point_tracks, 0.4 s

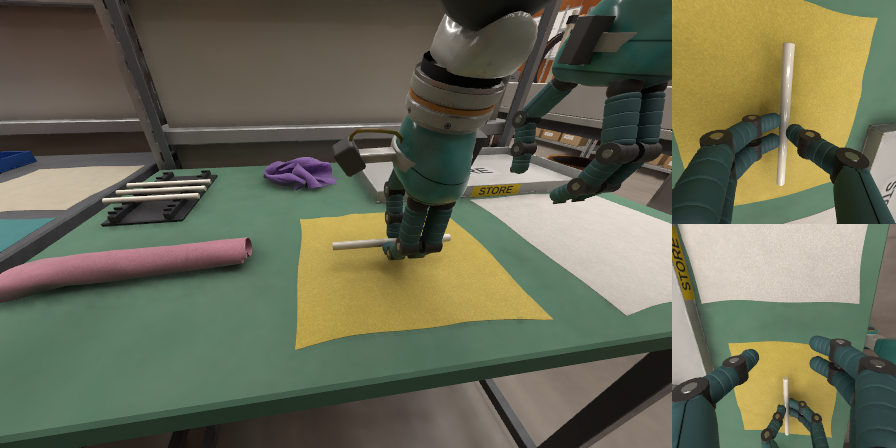R 234 -56 268, -2 80 60, 16 59 -79, 50, tips 0 -34 145, 12 33 147, -12 34 147. L 74 15 292, -5 66 75, -13 -75 65, 4, tips 0 11 145, 12 -11 146, -12 -11 146. Base. Head -9 31. Camera 201, 0 -85 -52
0: (623.5, 36.3, 0.197)
1: (520.6, 160.4, 0.296)
2: (574.6, 187.3, 0.240)
3: (0.000, -0.034, 0.145)
4: (0.012, 0.033, 0.147)
5: (-0.012, 0.034, 0.147)
10: (430.0, 146.7, 0.202)
11: (393.1, 227.9, 0.300)
12: (399.0, 243.6, 0.284)
13: (0.000, 0.011, 0.145)
14: (0.012, -0.011, 0.146)
15: (-0.012, -0.011, 0.146)
base: (0.000, 0.000, 0.000)
head: (-0.149, 0.549)

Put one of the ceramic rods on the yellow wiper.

0: (623.5, 36.4, 0.197)
1: (520.7, 160.4, 0.296)
2: (574.6, 187.3, 0.240)
5: (-0.012, 0.034, 0.146)
10: (430.5, 153.8, 0.205)
11: (394.4, 233.2, 0.301)
12: (399.1, 246.1, 0.288)
13: (0.000, 0.002, 0.142)
14: (0.012, -0.003, 0.143)
15: (-0.012, -0.004, 0.143)
